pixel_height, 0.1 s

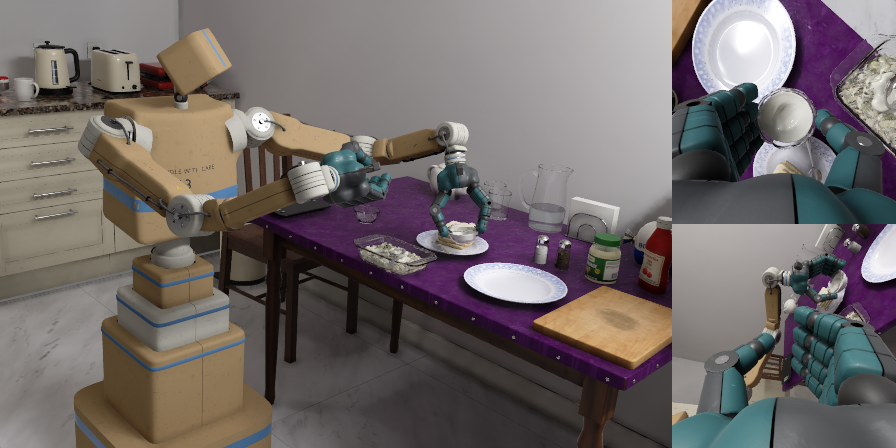R 98 443 1736, 50 11 86, 29 91 -28, 26, tips 0 -28 180, 43 24 184, 14 24 184, -14 24 184, -43 24 184. L 398 646 1980, 16 89 -42, -98 19 3, 77, tips 0 57 180, 43 -46 184, 14 -46 184, -14 -46 184, -43 -46 184. Camera 765, 2 32 95, 100 -6 0

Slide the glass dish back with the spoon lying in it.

R366163343500500500499t500500500i500500500m500500500r500501500l500500500 L463225120500500500485t500470496i500513498m500514498r500514498l500513498
